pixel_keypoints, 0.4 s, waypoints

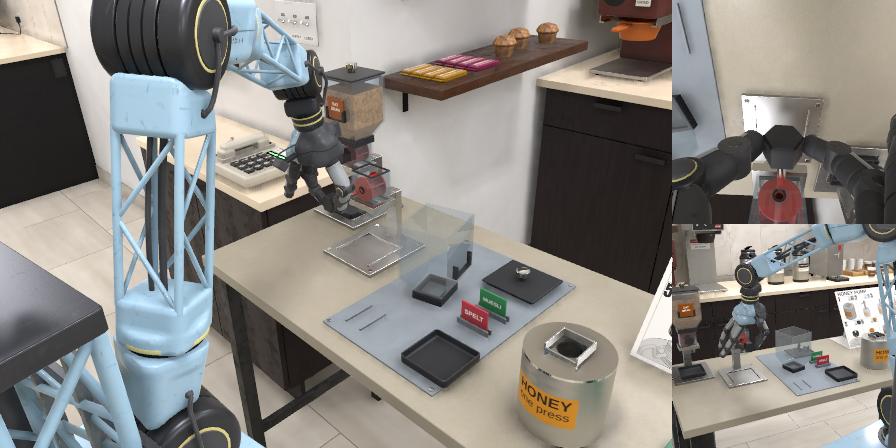R -13 -52 1228, 22 79 58, -65 -32 68, 34, tips 0 -30 175, 30 106 172, 0 27 177, -30 95 176. Base. Camera 697, -6 -88 -47

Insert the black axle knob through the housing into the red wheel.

R483387503502464508491456500t500513496i500502499m500480494r500500500 B500500500
